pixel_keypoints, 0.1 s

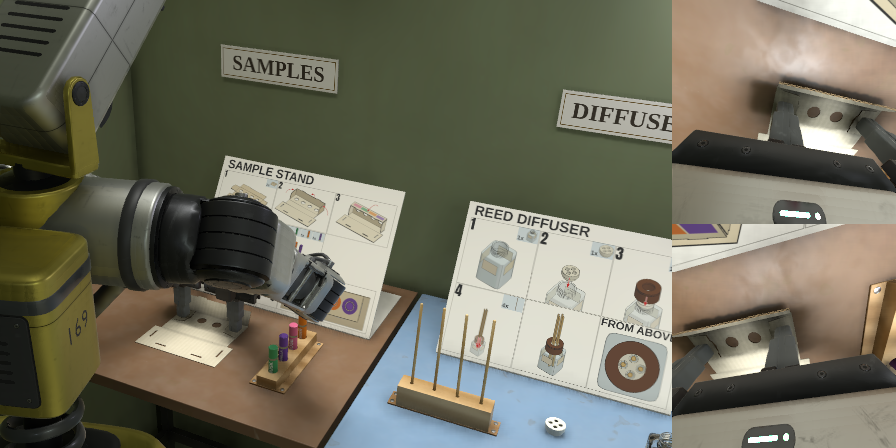R -199 199 1391, -5 91 42, 92 21 -34, 0. L -311 175 1430, -4 91 41, 92 20 -34, 0. Base. Camera 782, 5 -91 -41

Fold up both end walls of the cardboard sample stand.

R399572502396649502405653502 L345549502352629502343625502 B500500500
